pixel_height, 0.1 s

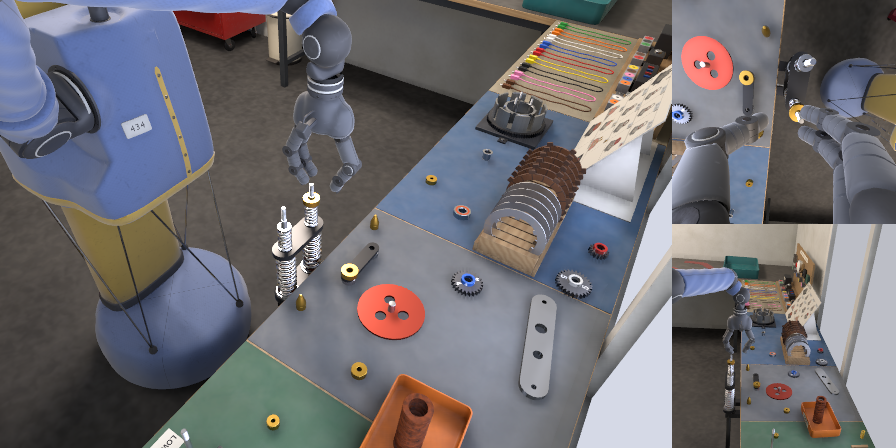R -7 580 759, -2 100 0, -86 -1 51, 41, tips 0 -32 177, 15 31 178, -15 31 178. Base. Camera 782, 2 68 73, 100 -3 0

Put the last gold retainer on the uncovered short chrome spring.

R333199171500489499501t500499500i500500500m500500500 B500500500
